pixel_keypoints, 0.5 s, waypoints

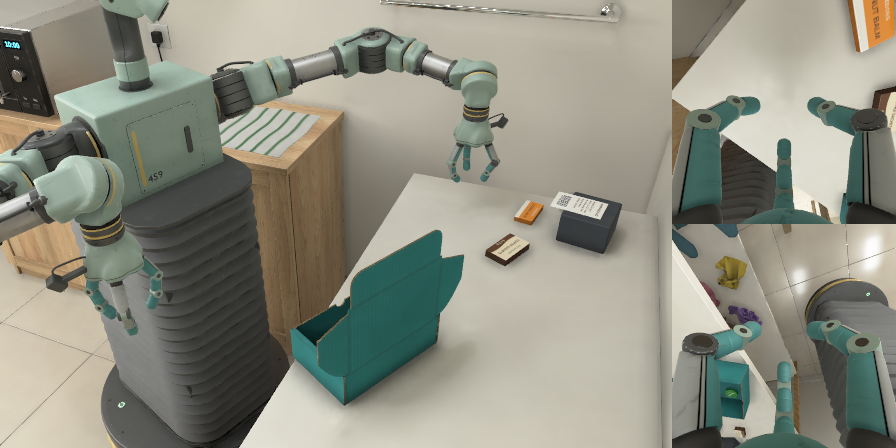R -334 145 982, 8 85 52, -29 -48 83, 56, tips 0 -36 146, 31 18 146, -31 18 147. L 332 -128 1501, 3 83 56, 85 27 -45, 59, tips 0 37 146, 32 -19 147, -33 -19 147. Base. Camera 848, -3 -83 -56

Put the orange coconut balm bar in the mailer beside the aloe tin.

R276540500296653498295610502t500500500i500500500m500500500 L645340538653409539627400535t500499500i499501500m500499500 B500500500
